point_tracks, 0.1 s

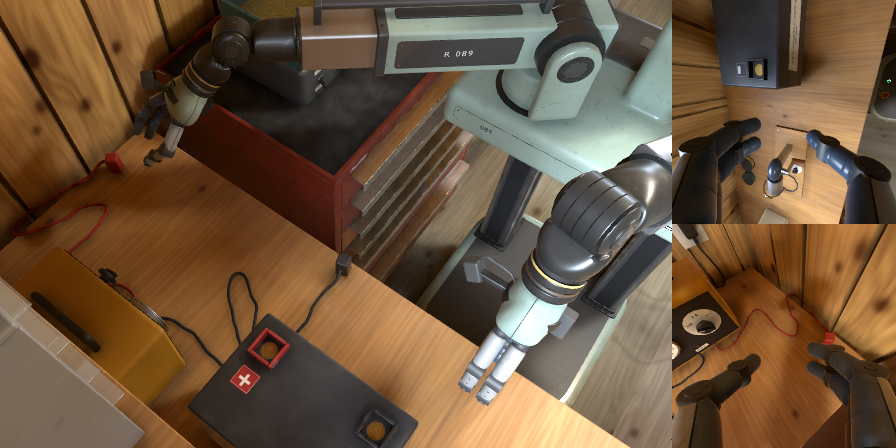R -322 -137 1081, -67 58 46, -30 -78 55, 50, tips 0 -34 145, 12 33 146, -12 33 146. L 179 169 736, -24 74 63, 57 -42 71, 49, tips 0 33 145, 12 -33 146, -12 -33 146. Camera 1030, 0 -51 -86
0: (186.1, 95.4, 1.026)
1: (149.8, 157.7, 1.062)
2: (144.3, 128.6, 1.101)
3: (0.000, -0.034, 0.145)
4: (0.012, 0.033, 0.146)
5: (-0.012, 0.033, 0.146)
10: (534.5, 300.8, 0.660)
11: (500.4, 351.7, 0.760)
12: (476.7, 386.5, 0.711)
13: (0.000, 0.033, 0.145)
14: (0.012, -0.033, 0.146)
15: (-0.012, -0.033, 0.146)

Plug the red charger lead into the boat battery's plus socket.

0: (163.5, 102.7, 1.058)
1: (129.7, 155.6, 1.115)
2: (133.4, 124.9, 1.152)
10: (542.2, 302.5, 0.672)
11: (510.8, 361.4, 0.766)
12: (477.0, 384.7, 0.720)
13: (0.000, 0.034, 0.145)
